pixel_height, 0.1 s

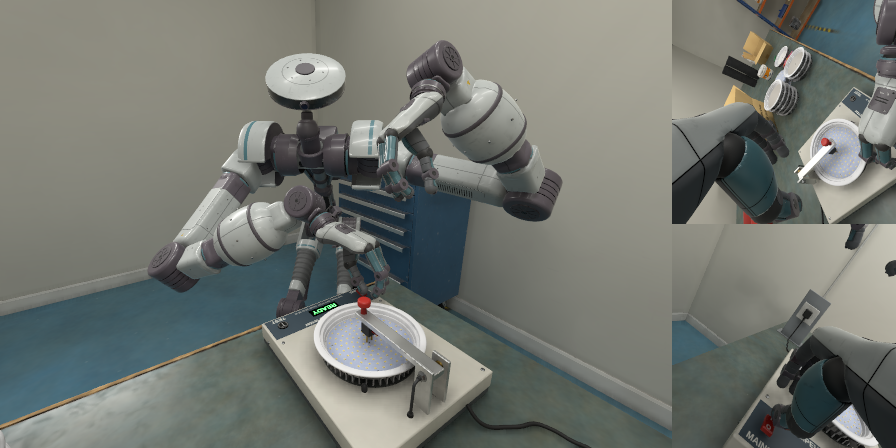R 74 370 627, 26 93 -24, 68 -36 -64, 25, tips 22 38 152, 30 83 155, 6 83 155. L 144 122 559, 24 90 -37, 83 1 56, 55, tips 22 -20 153, 30 -95 155, 6 -96 155. Camera 454, 0 33 95, 100 1 0

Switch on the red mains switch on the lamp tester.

R368286084500500500524t499477502i500503500m500503500 L415186332500500500501t500500500i500500500m500500500
